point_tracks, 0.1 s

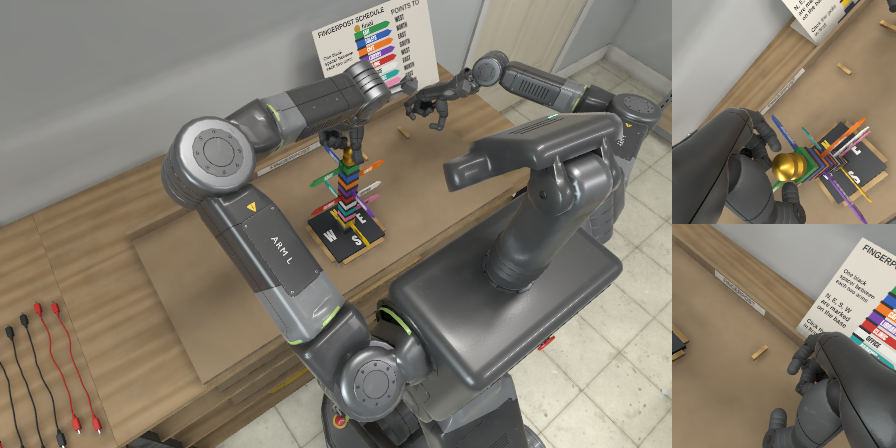R 227 -263 1144, -19 72 67, -82 -49 30, 25, tips 16 19 106, 16 75 108, 6 43 74, -10 40 66, -21 39 60. L 26 -143 905, 7 73 68, 44 59 -68, 23, tips 17 -20 107, 17 -73 108, 6 -44 74, -10 -40 66, -22 -39 59. Base. Camera 1004, 1 -53 -85
0: (435.9, 81.9, 1.064)
1: (427.9, 127.8, 1.137)
2: (413.0, 120.7, 1.151)
3: (0.016, 0.019, 0.106)
4: (0.016, 0.075, 0.108)
5: (0.006, 0.043, 0.074)
6: (-0.010, 0.040, 0.066)
7: (-0.021, 0.039, 0.060)
10: (344.2, 102.7, 0.823)
11: (352.1, 160.1, 0.890)
12: (342.8, 150.1, 0.919)
13: (0.017, -0.020, 0.107)
14: (0.017, -0.073, 0.108)
15: (0.006, -0.044, 0.074)
16: (-0.010, -0.040, 0.066)
17: (-0.022, -0.039, 0.059)
base: (0.000, 0.000, 0.000)

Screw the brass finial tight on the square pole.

0: (435.9, 81.9, 1.063)
1: (428.0, 127.8, 1.137)
2: (413.0, 120.6, 1.151)
3: (0.016, 0.018, 0.106)
5: (0.006, 0.043, 0.073)
7: (-0.021, 0.039, 0.059)
10: (339.1, 105.8, 0.818)
11: (356.8, 157.9, 0.894)
12: (340.0, 152.7, 0.915)
14: (0.016, -0.073, 0.108)
15: (0.006, -0.044, 0.075)
17: (-0.021, -0.039, 0.059)
